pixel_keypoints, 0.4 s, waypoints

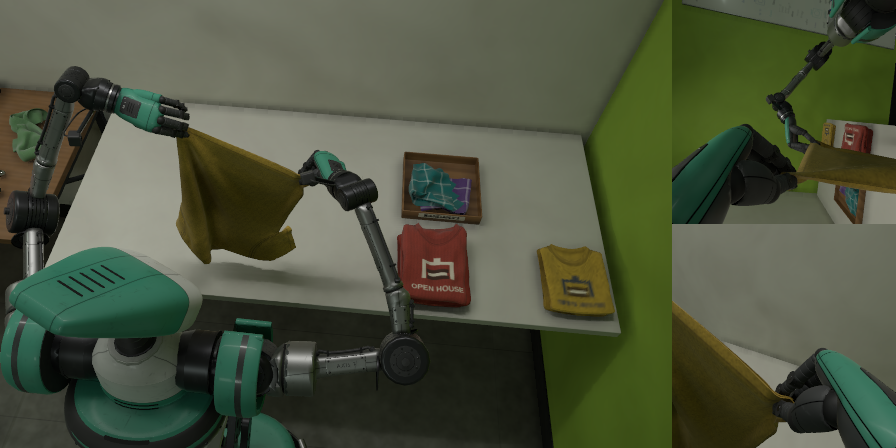R -75 -103 1338, -55 28 78, 2 -93 35, 0, tips 15 43 124, 22 53 127, 2 48 125, -13 47 122, -28 49 109. L -328 -199 1238, 60 10 80, -72 -37 58, 0, tips 18 -44 125, 22 -56 127, 5 -46 125, -13 -47 121, -27 -49 109. Base. Camera 2262, 2 -57 -82

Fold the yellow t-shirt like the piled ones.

R521410504486442499487430499t506539476i496474488m503491494r500501500 L319339494369352489374360485t502460476i497527487m500511493r500500500l500500500 B500500500
